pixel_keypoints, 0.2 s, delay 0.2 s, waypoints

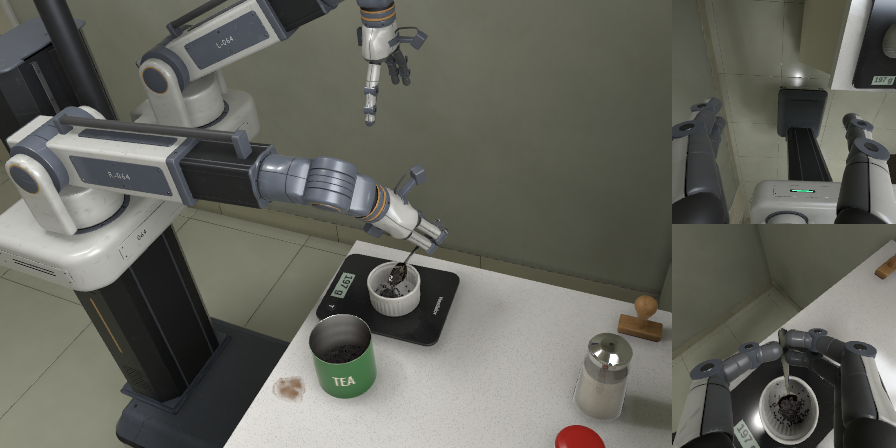R 159 9 1019, 68 26 69, 46 58 -67, 2, tips 0 -11 129, 12 9 132, -12 8 132. L 94 -238 1161, 14 75 64, -44 63 -64, 126, tips 0 75 145, 12 -74 147, -12 -74 147. Camera 827, -13 -75 -65

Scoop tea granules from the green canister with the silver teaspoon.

R532491497583500489589509492t500503499i500495498m500497498 L543219500533339500563281500
